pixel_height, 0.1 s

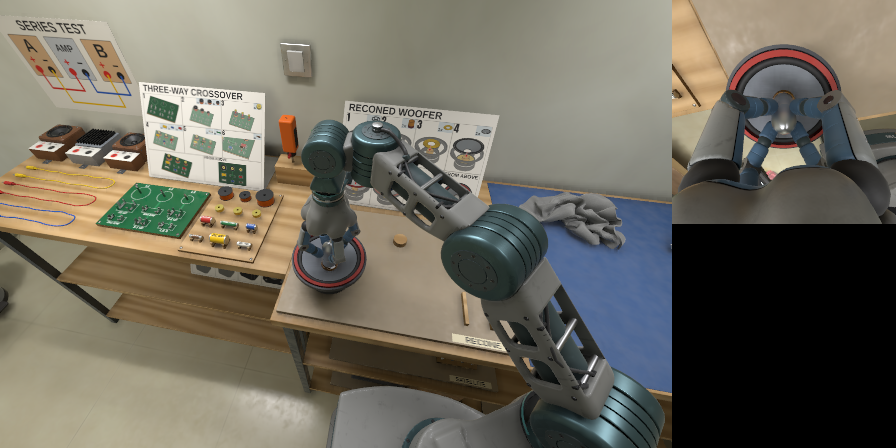R -15 527 396, 0 100 0, 35 0 -94, 28, tips 0 -24 156, 24 0 156, 0 23 156, -23 0 156. Base. Camera 654, 0 75 67, 100 0 0

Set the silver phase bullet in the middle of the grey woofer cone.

R328249121500500500485t500508496i485500493m500487494r516500492 B500500500
